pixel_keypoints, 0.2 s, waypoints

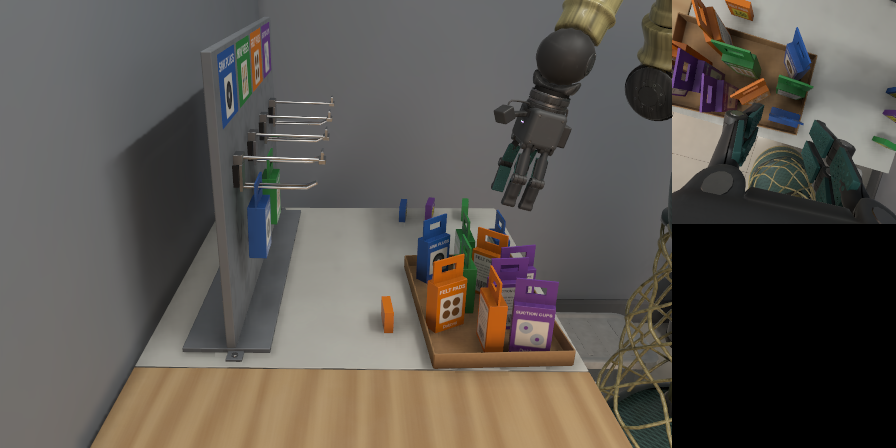R 303 -56 1055, -25 89 38, 0 -39 92, 62. Camera 522, -1 -92 -38

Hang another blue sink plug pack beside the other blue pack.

R698378516678489516666463515
